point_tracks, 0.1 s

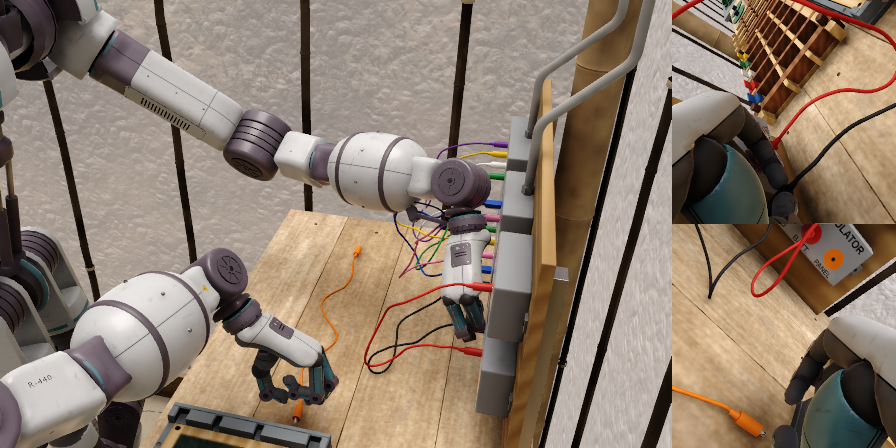R -65 294 1101, 2 94 33, 98 4 -19, 11, tips 24 36 133, 26 81 135, 8 54 93. L 237 182 1150, 34 85 40, 27 -49 83, 0, tips 27 -43 134, 28 -69 135, 9 -56 79. Base. Camera 872, 0 -85 -52
0: (291.6, 338.0, 1.062)
1: (285.6, 402.6, 1.104)
2: (304.2, 404.3, 1.099)
3: (0.024, 0.036, 0.133)
4: (0.026, 0.081, 0.135)
5: (0.008, 0.054, 0.093)
10: (455.8, 271.9, 1.102)
11: (475.2, 326.4, 1.158)
12: (474.1, 333.7, 1.142)
13: (0.027, -0.043, 0.134)
14: (0.028, -0.069, 0.135)
15: (0.009, -0.056, 0.079)
base: (0.000, 0.000, 0.000)

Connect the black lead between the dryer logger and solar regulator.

0: (292.5, 338.6, 1.062)
1: (286.4, 403.2, 1.105)
2: (304.9, 405.0, 1.099)
4: (0.025, 0.081, 0.135)
5: (0.008, 0.055, 0.093)
10: (458.3, 271.6, 1.101)
11: (477.8, 326.1, 1.157)
12: (476.8, 333.4, 1.141)
13: (0.027, -0.066, 0.121)
14: (0.032, -0.049, 0.121)
15: (0.009, -0.055, 0.079)
